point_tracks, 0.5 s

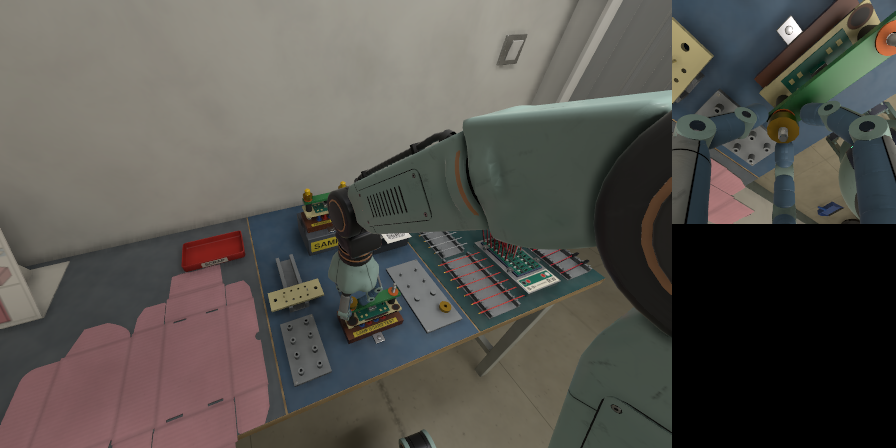R 33 163 572, 0 74 67, 63 52 -57, 32, tips 0 -24 147, 21 12 147, -21 12 147. Base. Camera 611, 0 -75 -66
0: (353.3, 263.8, 0.492)
1: (342.4, 292.0, 0.587)
2: (359.0, 309.0, 0.557)
3: (0.000, -0.024, 0.147)
4: (0.021, 0.012, 0.147)
5: (-0.021, 0.012, 0.147)
base: (0.000, 0.000, 0.000)

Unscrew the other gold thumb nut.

0: (353.2, 263.8, 0.492)
1: (345.2, 296.2, 0.579)
2: (355.6, 304.4, 0.565)
3: (0.000, -0.015, 0.145)
4: (0.012, 0.007, 0.145)
5: (-0.011, 0.006, 0.144)
